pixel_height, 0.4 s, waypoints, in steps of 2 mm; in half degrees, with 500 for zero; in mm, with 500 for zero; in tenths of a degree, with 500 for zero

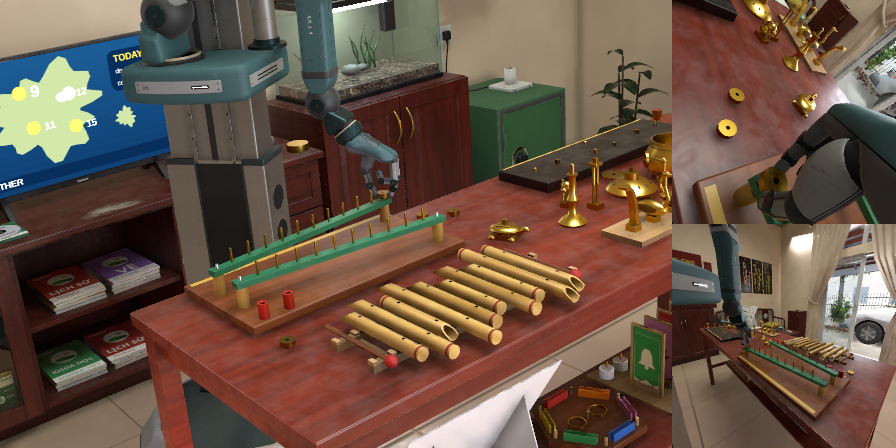R 37 681 1950, 0 100 0, 95 0 -32, 11, tips 15 28 124, 15 64 126, 7 44 73. Base. Camera 1551, -4 36 93, 100 10 0

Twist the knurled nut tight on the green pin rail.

R382190436500500500509t496494500i503506500m500500500 B500500500
